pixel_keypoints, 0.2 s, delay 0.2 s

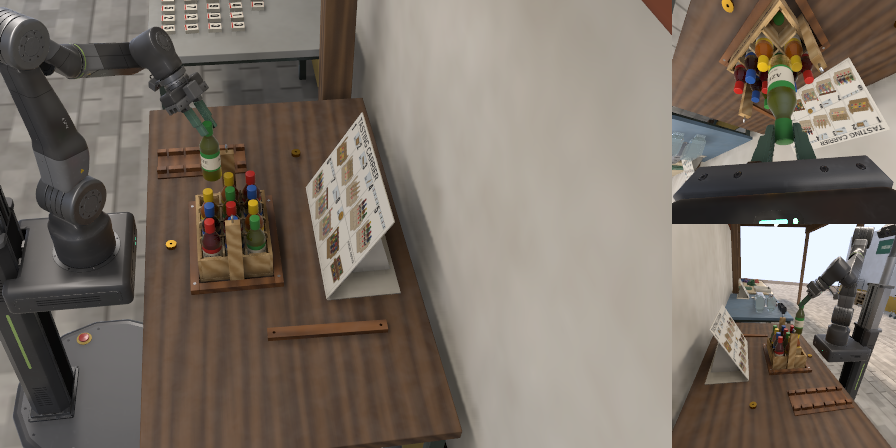R -312 -234 1835, 50 78 37, 49 -61 62, 25. Base. Camera 1500, 4 -70 -71

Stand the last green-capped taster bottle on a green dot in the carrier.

R339316531364380535369373526 B500500500
